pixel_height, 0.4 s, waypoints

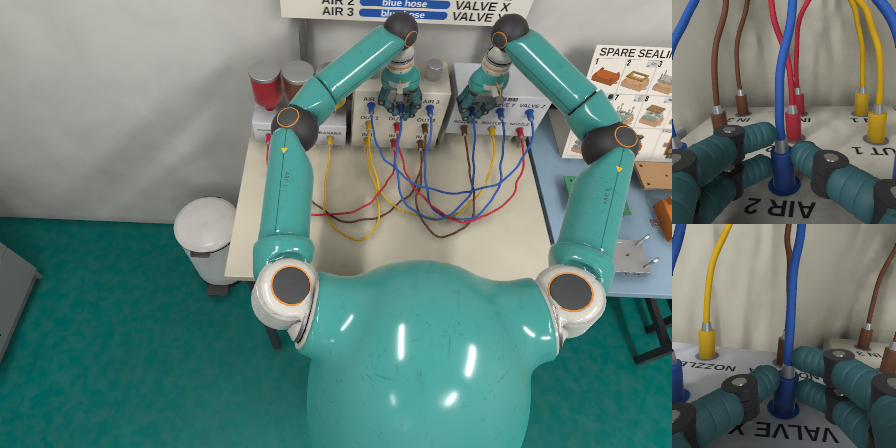R 363 780 785, 0 100 3, -99 0 -12, 8, tips 0 -11 143, 12 13 146, -12 14 146. L 178 781 792, 15 99 4, -98 15 15, 9, tips 0 13 144, 12 -13 146, -12 -14 146. Base. Camera 951, 2 86 51, 100 -2 0

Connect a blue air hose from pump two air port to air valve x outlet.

R477109194500500500554t500472502i500525501m500524500 L399107193500500500552t500528501i500474500m500475500
